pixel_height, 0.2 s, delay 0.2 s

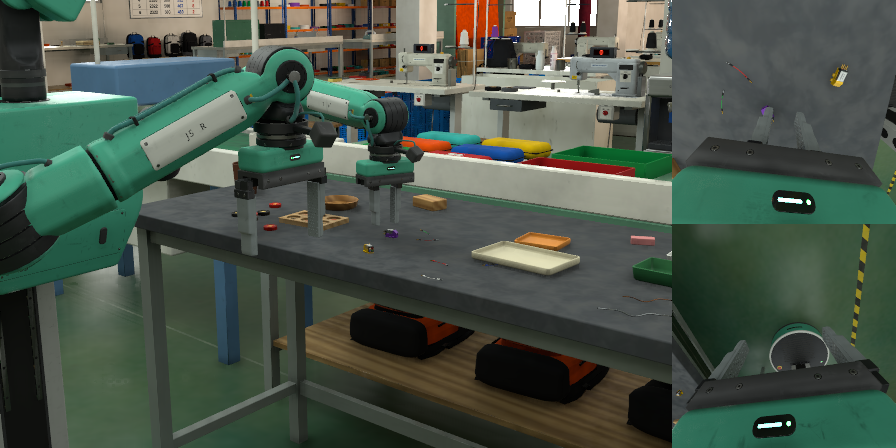R -72 284 1085, 0 100 0, -67 0 -74, 110. L 95 411 1704, 0 100 0, -90 0 -44, 33. Camera 458, 0 24 97, 100 1 0

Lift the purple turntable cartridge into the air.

R283235173500500500500 L385217047500587500500
